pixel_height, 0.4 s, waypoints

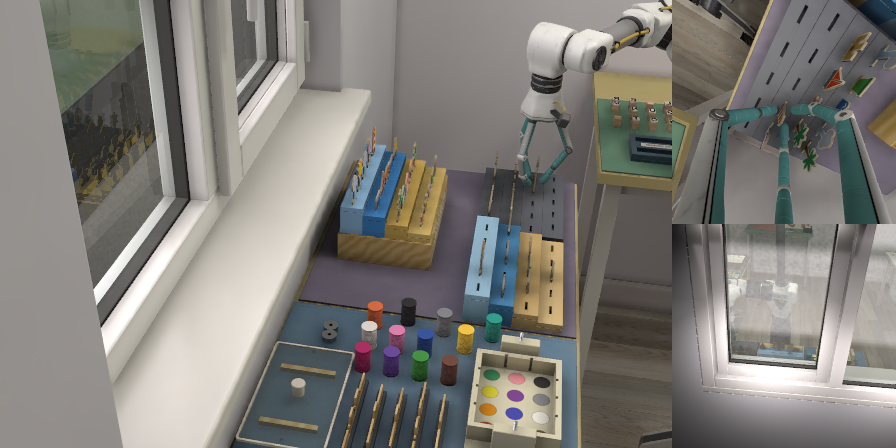R 412 904 1580, 0 100 0, -98 0 22, 25, tips 0 -19 199, 16 9 199, -16 9 199. Base. Camera 937, 0 54 84, 100 0 0

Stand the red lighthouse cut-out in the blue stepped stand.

R533179029500500500487t500507500i493496500m505497500 B500500500
